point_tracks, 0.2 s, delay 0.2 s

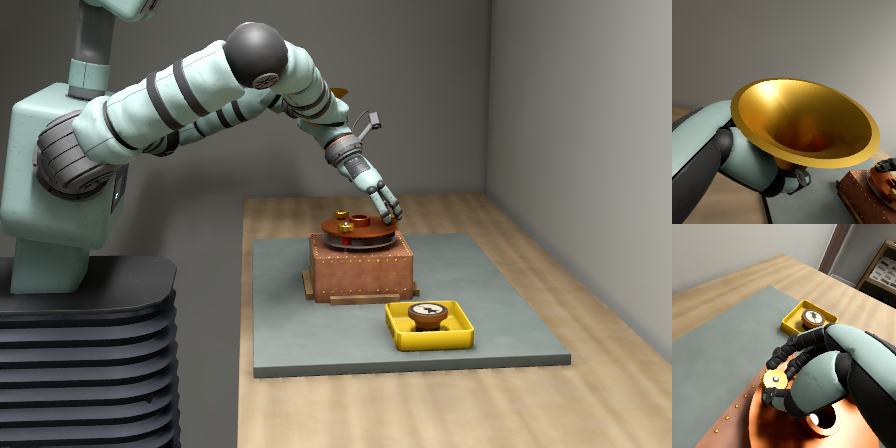R 87 -14 1600, 43 81 40, 23 33 -91, 15, tips 13 26 104, 25 53 104, 4 55 103. L -21 -211 1980, 9 53 -84, -100 3 -8, 27, tips 13 -19 105, 20 -58 105, 6 -60 105. Base. Camera 1363, -1 -97 -25
0: (356.7, 154.3, 1.552)
1: (384.3, 211.0, 1.616)
2: (390.2, 217.9, 1.584)
3: (0.013, 0.026, 0.104)
4: (0.025, 0.053, 0.104)
5: (0.004, 0.055, 0.103)
10: (320.5, 96.3, 2.081)
11: (313.4, 121.0, 1.978)
12: (336.3, 120.4, 1.982)
13: (0.013, -0.019, 0.105)
14: (0.020, -0.058, 0.105)
15: (0.006, -0.060, 0.105)
base: (0.000, 0.000, 0.000)

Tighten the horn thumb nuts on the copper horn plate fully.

0: (356.8, 155.6, 1.553)
1: (386.0, 213.8, 1.610)
2: (388.9, 217.9, 1.591)
3: (0.019, 0.066, 0.078)
4: (0.018, 0.035, 0.097)
5: (0.004, 0.034, 0.094)
10: (320.5, 96.1, 2.081)
11: (317.1, 120.8, 1.979)
12: (332.7, 120.4, 1.981)
13: (0.014, -0.032, 0.102)
14: (0.019, -0.052, 0.104)
15: (0.005, -0.054, 0.104)
